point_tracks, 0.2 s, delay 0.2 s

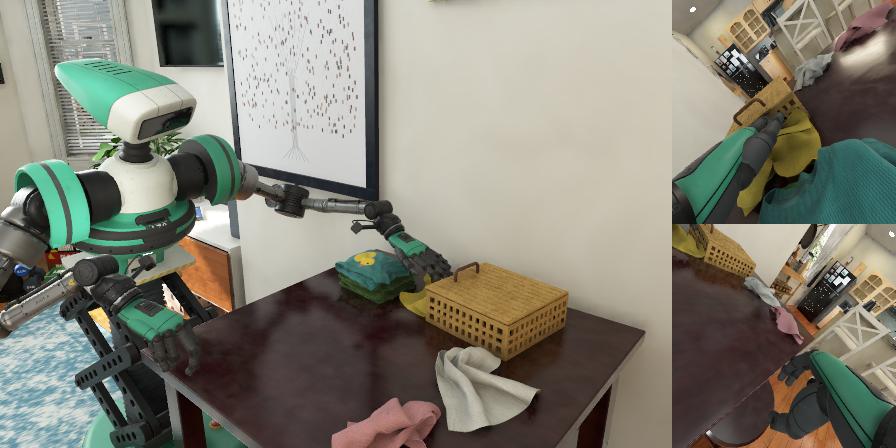R -283 253 942, 19 95 24, 92 -8 -39, 43, tips 15 18 125, 24 76 125, 6 76 126, -10 41 66, -22 39 60. L 201 154 1353, 18 97 13, -60 0 80, 30, tips 55 -104 74, 27 -144 96, 5 -154 102, -18 -145 97, -40 -122 85. Camera 1352, -3 -95 -32
0: (159.2, 302.7, 0.914)
1: (163.4, 363.5, 0.955)
2: (191.6, 364.3, 0.930)
3: (0.015, 0.018, 0.125)
4: (0.024, 0.076, 0.125)
5: (0.006, 0.076, 0.126)
6: (-0.010, 0.041, 0.066)
7: (-0.022, 0.039, 0.060)
10: (405.3, 237.7, 1.338)
11: (406.1, 282.0, 1.373)
12: (420.0, 283.7, 1.333)
13: (0.055, -0.104, 0.074)
14: (0.027, -0.144, 0.096)
15: (0.005, -0.154, 0.102)
16: (-0.018, -0.145, 0.097)
17: (-0.040, -0.122, 0.085)

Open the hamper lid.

0: (159.1, 302.8, 0.914)
1: (163.3, 363.6, 0.955)
2: (191.6, 364.4, 0.930)
3: (0.015, 0.017, 0.125)
6: (-0.010, 0.040, 0.066)
7: (-0.021, 0.039, 0.060)
10: (406.2, 238.1, 1.335)
11: (406.9, 282.5, 1.371)
12: (421.0, 284.2, 1.331)
13: (0.056, -0.104, 0.074)
14: (0.027, -0.144, 0.097)
16: (-0.018, -0.145, 0.098)
